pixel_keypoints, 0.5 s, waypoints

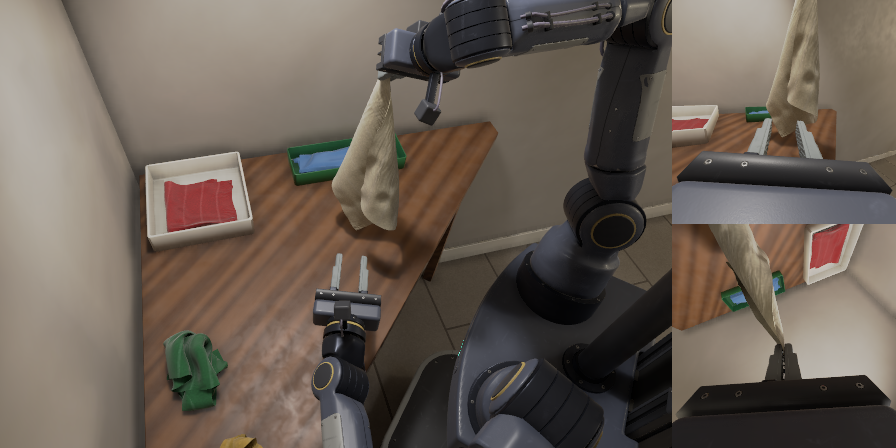R 82 -241 760, -37 -7 93, -92 -7 -37, 2. L 28 71 868, 10 -78 62, 99 10 -3, 34. Base. Camera 889, 4 -62 -78

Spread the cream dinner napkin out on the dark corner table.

R603248518556272506543273498 L509646499529559500499554500 B500500500
